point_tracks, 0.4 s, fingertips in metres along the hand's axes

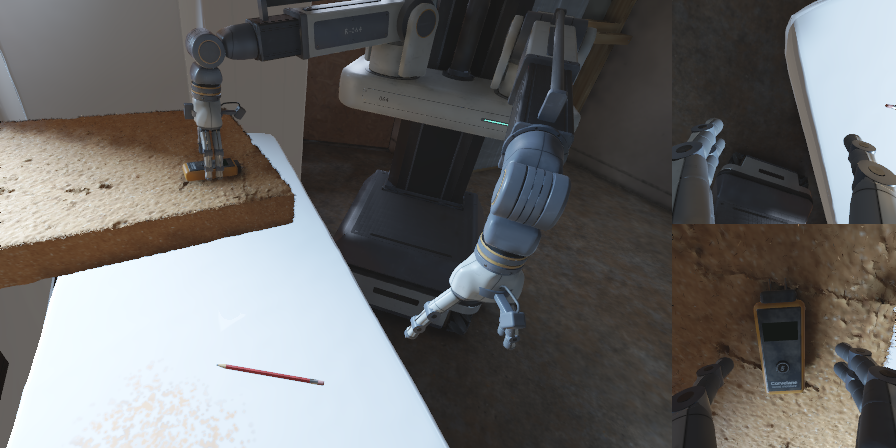R -301 -150 865, -17 81 56, 45 57 -69, 111, tips 0 -65 146, 12 64 147, -12 64 147. L 189 164 557, -11 80 59, -99 -7 -9, 126, tips 0 75 145, 12 -74 147, -12 -74 147. Camera 923, 11 -80 -58
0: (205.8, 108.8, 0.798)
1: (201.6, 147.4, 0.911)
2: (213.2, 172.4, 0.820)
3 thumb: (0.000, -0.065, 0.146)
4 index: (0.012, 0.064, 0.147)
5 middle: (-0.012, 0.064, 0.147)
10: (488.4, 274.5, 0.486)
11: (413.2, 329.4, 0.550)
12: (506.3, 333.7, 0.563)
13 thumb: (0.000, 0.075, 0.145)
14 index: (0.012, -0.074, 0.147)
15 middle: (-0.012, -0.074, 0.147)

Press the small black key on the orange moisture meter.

0: (206.6, 109.3, 0.750)
1: (202.6, 151.2, 0.857)
2: (213.7, 175.2, 0.776)
3 thumb: (0.000, -0.059, 0.146)
4 index: (0.012, 0.056, 0.147)
5 middle: (-0.012, 0.056, 0.147)
10: (488.5, 274.6, 0.486)
11: (413.3, 329.5, 0.550)
12: (506.3, 333.8, 0.563)
